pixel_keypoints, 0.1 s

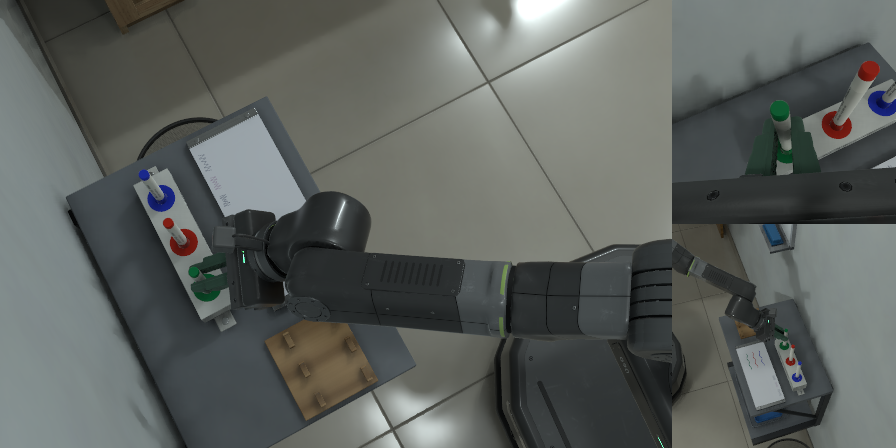R -168 67 1087, -73 25 63, -13 -96 23, 11. Base. Camera 1181, 0 -23 -97

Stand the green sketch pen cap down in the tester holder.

R431547500368608498364549502 B500500500
